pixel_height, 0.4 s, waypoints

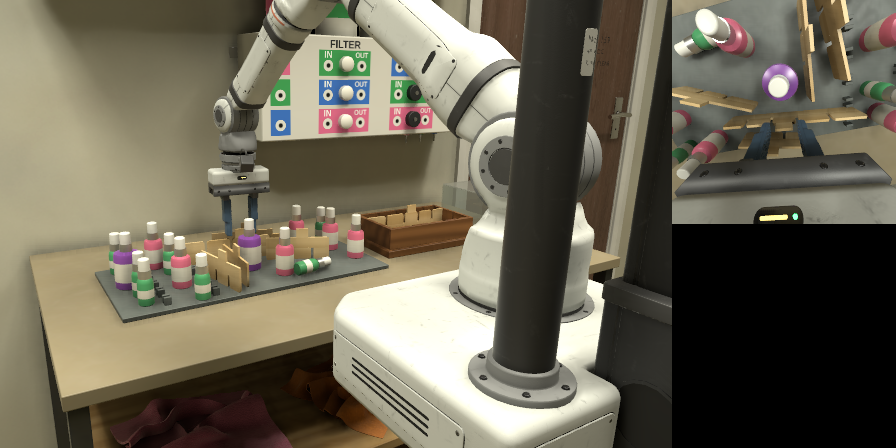R -186 311 1090, 1 100 0, -91 1 -42, 38. Base. Camera 382, 0 26 96, 100 -2 0

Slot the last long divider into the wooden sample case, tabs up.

R240230066500499500500 B500500500
